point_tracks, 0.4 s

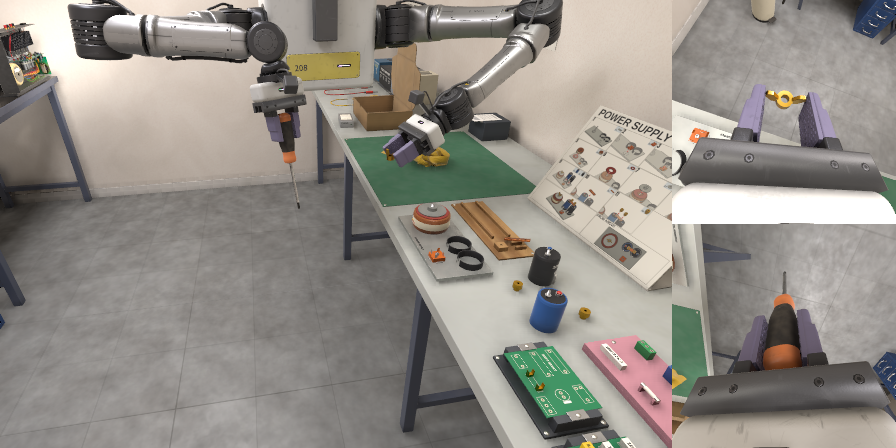R -104 -186 870, 15 93 33, -83 30 -47, 29. L 137 -160 972, -79 62 -3, -39 -47 79, 39. Base. Camera 1429, 0 -85 -52
0: (272.6, 71.4, 0.830)
1: (294.7, 130.3, 0.881)
2: (273.6, 135.1, 0.858)
10: (435.3, 121.6, 0.975)
11: (388.1, 149.2, 0.995)
12: (401.0, 157.9, 0.949)
base: (0.000, 0.000, 0.000)

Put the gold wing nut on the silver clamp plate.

0: (272.6, 71.3, 0.831)
1: (288.6, 131.5, 0.875)
2: (280.0, 133.5, 0.866)
10: (435.2, 121.6, 0.975)
11: (388.9, 149.6, 0.992)
12: (400.1, 157.3, 0.952)
base: (0.032, -0.003, 0.189)
